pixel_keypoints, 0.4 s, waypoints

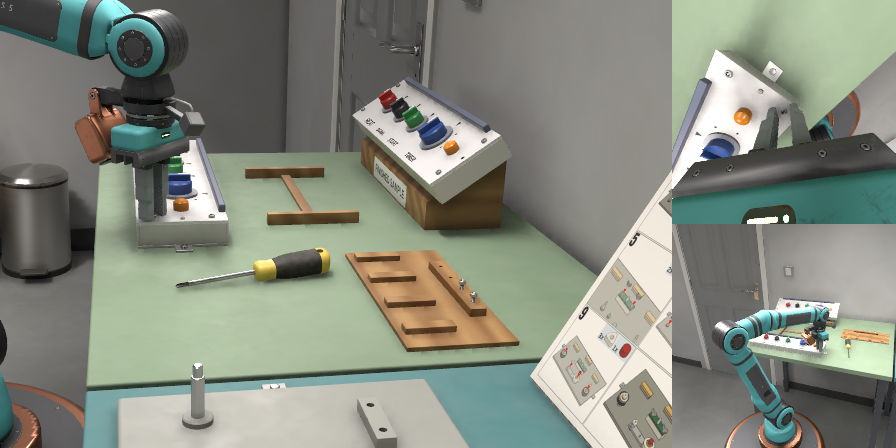R -251 -21 1303, -4 95 31, -46 26 -85, 17. Base. Camera 448, 4 -95 -31

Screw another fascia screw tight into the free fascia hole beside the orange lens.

R314348499321473494312479505 B500500500
